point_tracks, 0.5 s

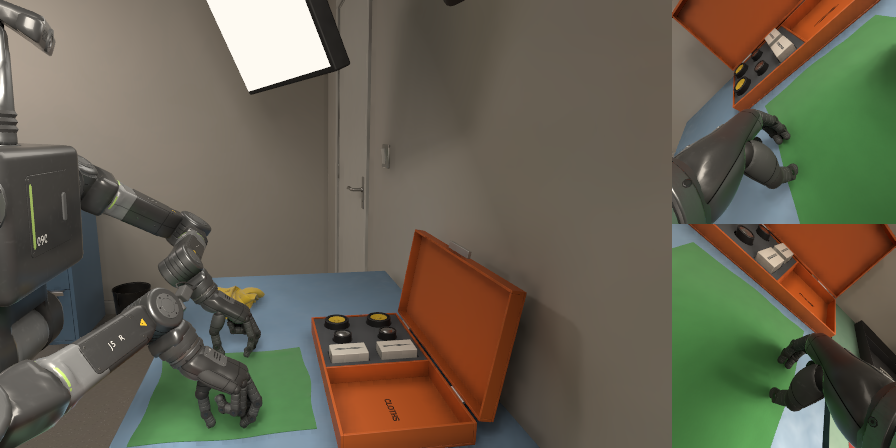R -183 328 763, 0 98 19, 99 -3 17, 39, tips 15 20 125, 24 75 126, 6 74 126, -10 41 66, -21 39 60. L -227 281 1004, -1 98 20, -99 3 -17, 40, tips 15 -20 124, 24 -74 125, 6 -75 125, -10 -40 66, -21 -39 59. Base. Camera 1267, 0 -98 -19
0: (223.5, 351.0, 0.740)
1: (208.4, 418.7, 0.758)
2: (244.5, 415.2, 0.768)
3: (0.015, 0.020, 0.125)
4: (0.024, 0.075, 0.126)
5: (0.006, 0.074, 0.126)
6: (-0.010, 0.041, 0.066)
7: (-0.021, 0.039, 0.060)
10: (231.1, 298.4, 0.980)
11: (219.3, 350.4, 0.999)
12: (246.8, 348.5, 1.009)
13: (0.015, -0.020, 0.124)
14: (0.024, -0.074, 0.125)
15: (0.006, -0.075, 0.125)
16: (-0.010, -0.040, 0.066)
17: (-0.021, -0.039, 0.059)
base: (0.000, 0.000, 0.000)

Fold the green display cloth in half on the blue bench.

0: (223.5, 353.4, 0.741)
1: (212.6, 420.6, 0.759)
2: (240.4, 417.9, 0.767)
3: (0.015, 0.027, 0.125)
4: (0.024, 0.068, 0.126)
5: (0.006, 0.067, 0.126)
10: (231.0, 299.6, 0.981)
11: (221.3, 351.5, 1.000)
12: (244.5, 349.8, 1.009)
13: (0.015, -0.025, 0.124)
14: (0.024, -0.069, 0.125)
15: (0.006, -0.071, 0.125)
